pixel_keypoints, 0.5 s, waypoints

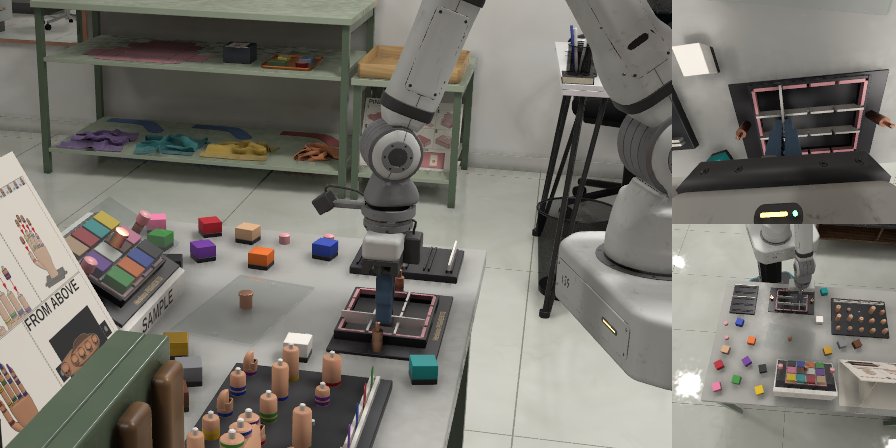R 64 118 1485, -2 95 32, 20 -31 93, 2. Camera 606, 3 -95 -32

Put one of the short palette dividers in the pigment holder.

R550491498547622500548615497
